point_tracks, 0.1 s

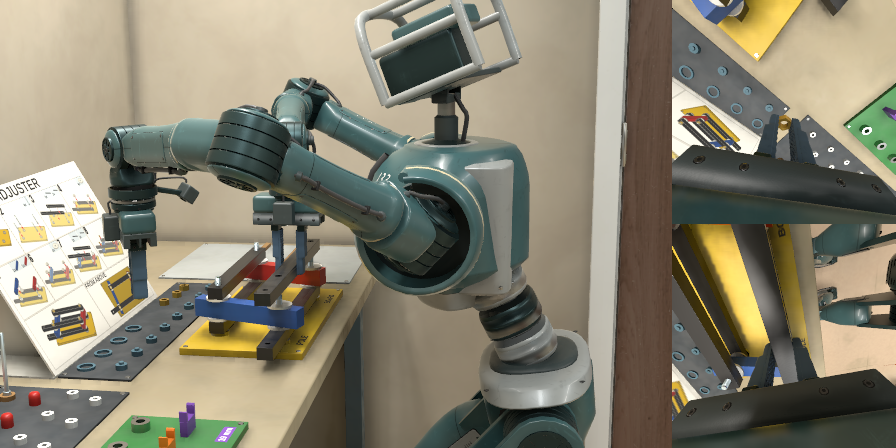R -76 70 1579, 1 98 18, 98 2 -19, 25. L -289 94 1400, 2 98 21, 31 20 -93, 16. Base. Camera 516, -2 -98 -21
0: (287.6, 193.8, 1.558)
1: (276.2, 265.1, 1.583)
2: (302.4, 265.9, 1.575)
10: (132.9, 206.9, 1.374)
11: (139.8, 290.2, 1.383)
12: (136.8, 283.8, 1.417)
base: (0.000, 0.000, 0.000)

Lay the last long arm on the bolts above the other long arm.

0: (287.7, 195.3, 1.558)
1: (279.8, 266.7, 1.582)
2: (298.9, 267.2, 1.576)
10: (133.0, 206.8, 1.374)
11: (139.5, 289.3, 1.387)
12: (137.3, 284.6, 1.412)
